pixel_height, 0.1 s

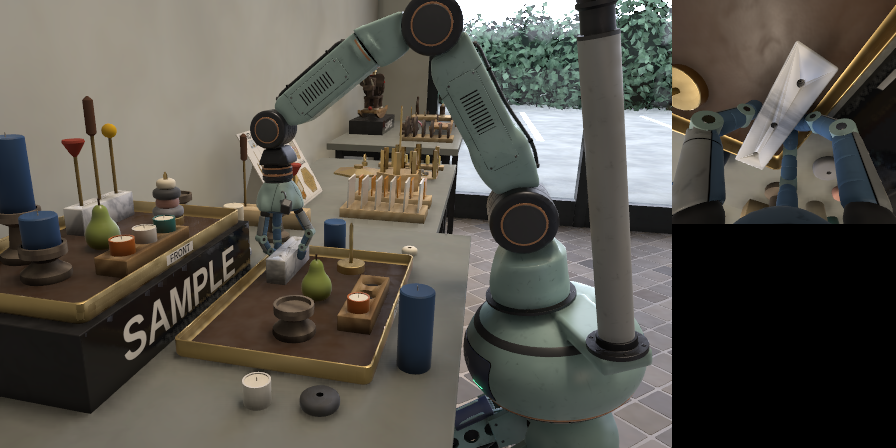R -105 381 1054, 6 100 -3, -96 6 28, 30, tips 0 -35 147, 9 14 142, -8 14 142. Base. Camera 428, 0 29 96, 100 -1 0

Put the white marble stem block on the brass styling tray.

R283251046500500500502t500498500i502501500m498501500 B500500500
